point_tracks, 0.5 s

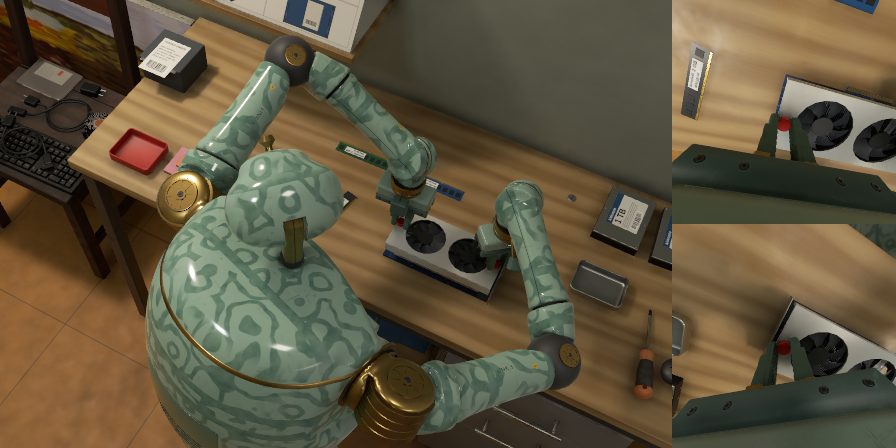R 329 78 1576, -2 55 84, -98 16 -13, 19. L 137 -7 1628, -3 56 83, 90 37 -22, 16. Base. Camera 1419, 2 -56 -83
0: (508.5, 229.4, 1.476)
1: (505.2, 259.8, 1.578)
2: (487.0, 262.9, 1.573)
10: (406.2, 185.5, 1.529)
11: (408.2, 223.0, 1.624)
12: (392.3, 216.5, 1.632)
base: (0.000, 0.000, 0.000)

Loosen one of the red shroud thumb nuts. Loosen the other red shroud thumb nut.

0: (508.7, 229.4, 1.476)
1: (506.0, 269.0, 1.566)
2: (486.9, 254.1, 1.585)
10: (406.1, 186.0, 1.530)
11: (401.8, 229.6, 1.616)
12: (398.0, 210.2, 1.643)
